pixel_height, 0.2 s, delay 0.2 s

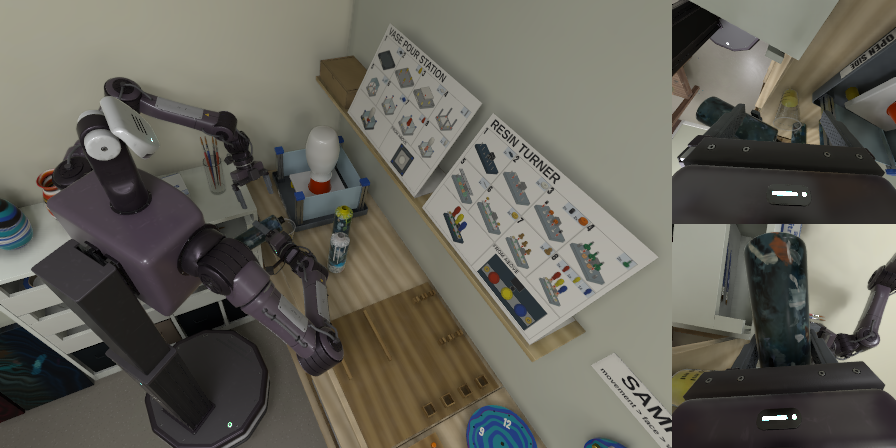R -166 1033 788, -74 7 67, -22 -97 -14, 64. L -189 1012 916, 32 86 -39, 68 7 73, 110. Base. Camera 1174, 7 78 63, 100 -9 0

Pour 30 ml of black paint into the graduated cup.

R259229139496500507490 L257197162500500500500 B500500500
